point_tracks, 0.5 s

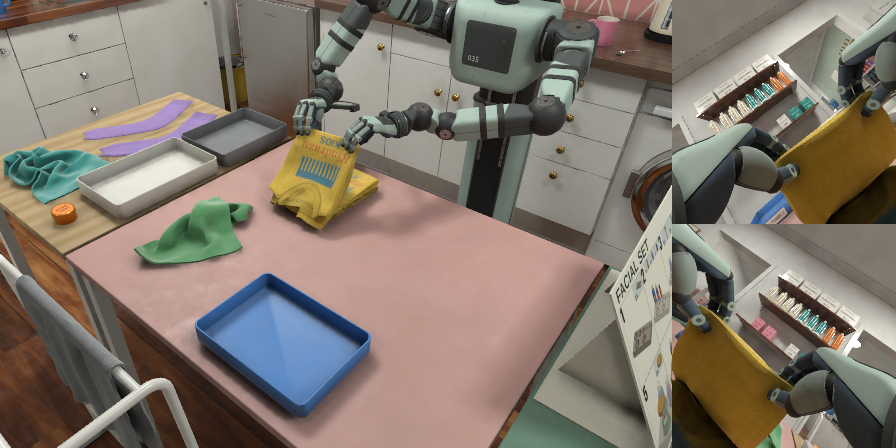R -70 -226 1280, -20 95 -23, -33 -29 -90, 4, tips 14 33 104, 18 50 106, 3 49 105, -11 46 103. L 30 -183 1215, -71 70 10, 47 35 81, 4, tips 14 -34 103, 17 -51 105, 3 -51 105, -11 -47 103. Base. Camera 1534, 0 -81 -59
0: (316.7, 89.0, 1.308)
1: (308.5, 134.2, 1.291)
2: (304.9, 129.9, 1.270)
3: (0.014, 0.033, 0.104)
4: (0.018, 0.050, 0.106)
5: (0.003, 0.049, 0.105)
6: (-0.011, 0.046, 0.103)
10: (384.0, 108.8, 1.203)
11: (349.8, 147.8, 1.225)
12: (345.3, 143.0, 1.206)
13: (0.014, -0.034, 0.103)
14: (0.017, -0.051, 0.105)
15: (0.003, -0.051, 0.105)
16: (-0.011, -0.047, 0.103)
base: (0.000, 0.000, 0.000)

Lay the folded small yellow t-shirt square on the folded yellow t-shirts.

0: (325.5, 98.0, 1.348)
1: (316.9, 141.2, 1.327)
2: (314.1, 137.6, 1.309)
3: (0.016, 0.053, 0.094)
4: (0.017, 0.036, 0.100)
5: (0.003, 0.044, 0.103)
6: (-0.011, 0.043, 0.102)
10: (391.7, 117.6, 1.244)
11: (357.5, 154.4, 1.262)
12: (354.1, 150.4, 1.246)
13: (0.015, -0.051, 0.096)
14: (0.017, -0.038, 0.100)
15: (0.004, -0.046, 0.102)
16: (-0.010, -0.045, 0.102)
